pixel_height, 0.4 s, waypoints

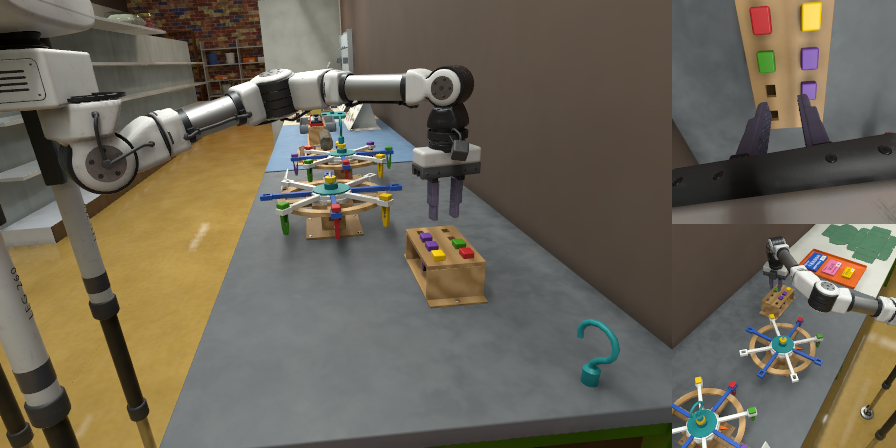R 185 276 742, -1 100 0, -97 -1 -23, 31. Base. Camera 402, -2 36 93, 100 6 0

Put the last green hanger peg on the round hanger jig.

R459225111500518499500 B500500500
